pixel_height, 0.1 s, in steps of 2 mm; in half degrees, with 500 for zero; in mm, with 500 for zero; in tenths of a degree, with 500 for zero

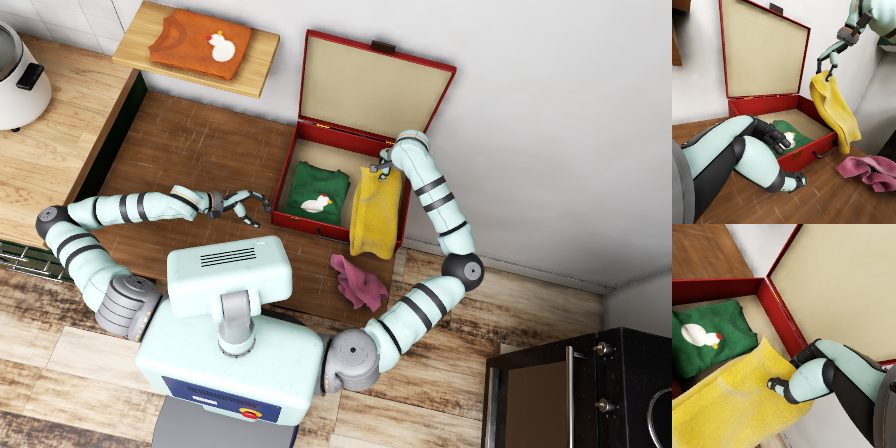R 250 1005 562, 3 96 -29, -9 29 95, 1, tips 19 35 103, 13 51 105, 3 47 103. L -63 1074 462, 72 58 -38, -46 0 -89, 37, tips 12 -14 105, 18 -64 105, 3 -64 105. Base. Camera 2036, 11 92 38, 99 -12 0

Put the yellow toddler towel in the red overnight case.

R383175508498504500499t498524487i503481491m501494497 L261215481500500500499t500501500i500500500m500500500
